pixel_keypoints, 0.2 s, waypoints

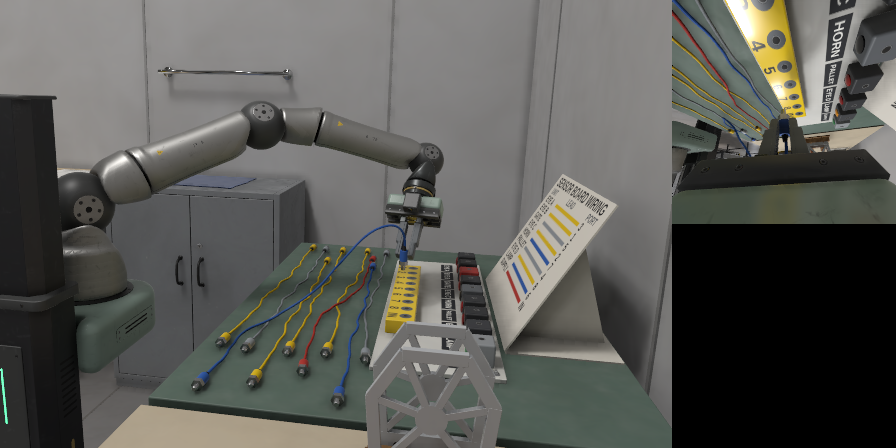R 139 56 1178, -25 87 -43, 94 10 -34, 14. Base. Camera 413, 3 -98 -21

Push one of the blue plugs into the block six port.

R583480500569555498578557502
